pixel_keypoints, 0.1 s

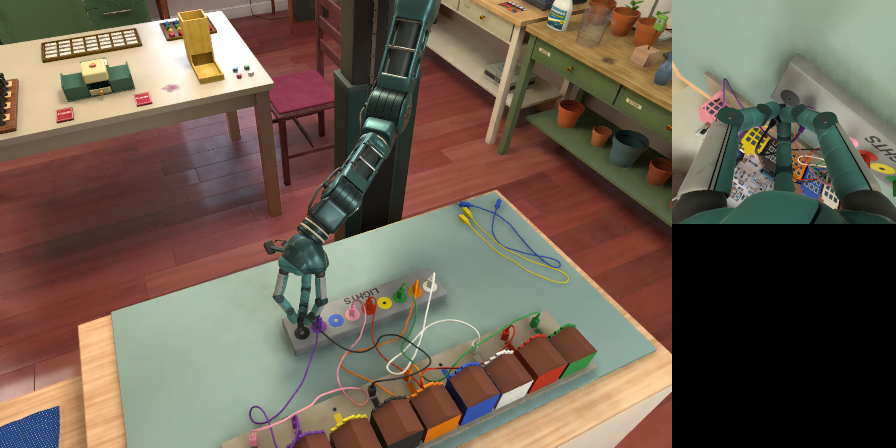R -67 178 939, -6 98 19, 91 -3 41, 3, tips 0 -14 152, 2 1 149, -12 7 153. Base. Camera 1708, 0 -72 -70

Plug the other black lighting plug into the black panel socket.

R468549501461637505470636503t500509496i493496496m513493492 B500500500
